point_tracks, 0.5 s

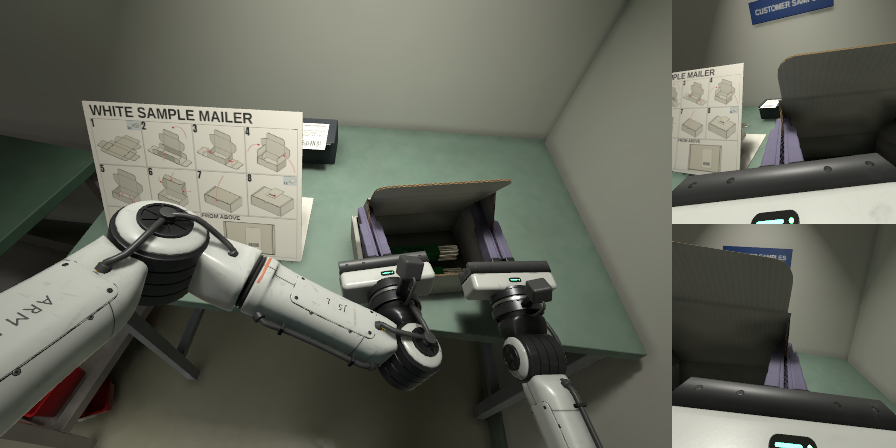R 268 -25 601, -3 -82 57, 100 -1 4, 2. L 53 -14 574, -13 -66 74, 99 -12 6, 2. Base. Head 2 50. Camera 581, 0 -64 -77
0: (500.3, 267.6, 0.533)
1: (473.4, 209.6, 0.601)
2: (485.2, 209.5, 0.602)
10: (380.6, 266.2, 0.485)
11: (371.1, 214.1, 0.574)
12: (358.7, 215.6, 0.573)
base: (0.000, 0.000, 0.000)
head: (0.035, 0.872)

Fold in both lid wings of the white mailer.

0: (499.4, 267.9, 0.534)
1: (472.1, 210.1, 0.602)
2: (484.5, 210.0, 0.603)
10: (380.9, 266.6, 0.485)
11: (380.0, 213.6, 0.576)
12: (351.3, 216.7, 0.572)
head: (0.032, 0.872)
